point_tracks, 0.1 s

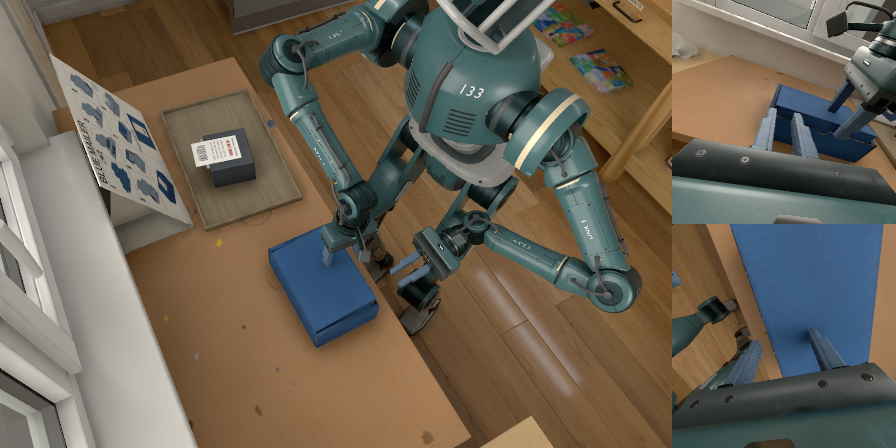R 14 69 1210, -14 56 82, -87 32 -37, 66. L 139 113 1170, -84 51 -18, -53 -77 35, 22. Base. Camera 1156, 6 -53 -85
0: (349.8, 223.9, 1.112)
1: (357.4, 247.2, 1.226)
2: (324.4, 260.3, 1.194)
10: (443.3, 246.8, 1.191)
11: (393.2, 267.4, 1.178)
12: (404.3, 282.9, 1.163)
base: (0.000, 0.000, 0.000)

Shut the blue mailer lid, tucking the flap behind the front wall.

0: (346.9, 227.2, 1.119)
1: (359.2, 247.4, 1.233)
2: (326.2, 262.2, 1.208)
10: (443.2, 246.9, 1.191)
11: (393.1, 267.5, 1.178)
12: (404.2, 283.0, 1.163)
